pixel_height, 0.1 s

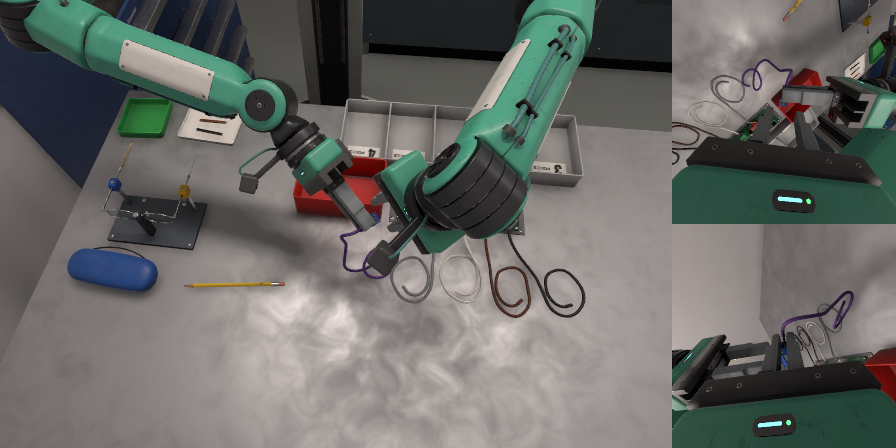R 18 573 317, 61 49 -62, -29 87 40, 9. L 52 540 312, -30 87 39, -53 -49 69, 32. Camera 744, -3 88 48, 100 4 0

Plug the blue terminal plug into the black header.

R362220171500500500491 L386212199500499500494
